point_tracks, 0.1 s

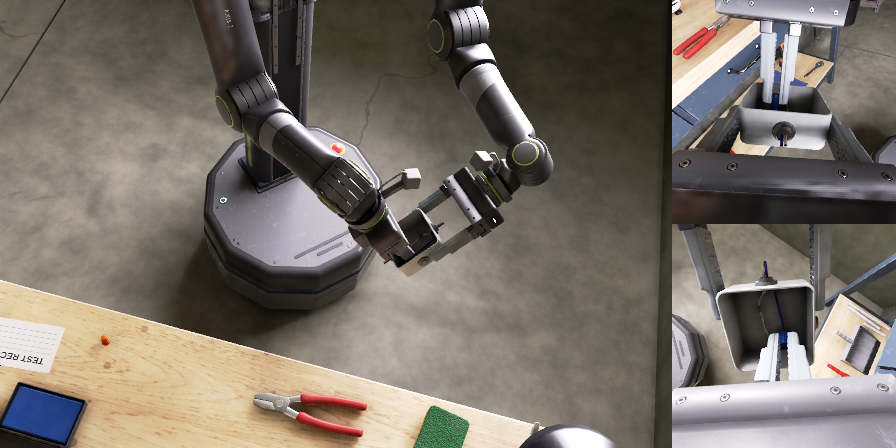R 114 42 1229, 50 46 73, 33 68 -66, 7. L 153 17 1241, -80 57 18, -34 -68 65, 85. Camera 1117, 7 -50 -87
0: (370.0, 214.0, 1.141)
1: (399.8, 242.0, 1.238)
2: (406.1, 253.4, 1.220)
10: (484.1, 192.0, 1.219)
11: (412.6, 212.4, 1.275)
12: (438.4, 254.7, 1.207)

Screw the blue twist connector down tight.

0: (369.6, 214.5, 1.142)
1: (400.5, 243.8, 1.236)
2: (404.9, 252.3, 1.223)
10: (484.1, 191.9, 1.219)
11: (413.7, 214.4, 1.272)
12: (437.2, 252.7, 1.210)
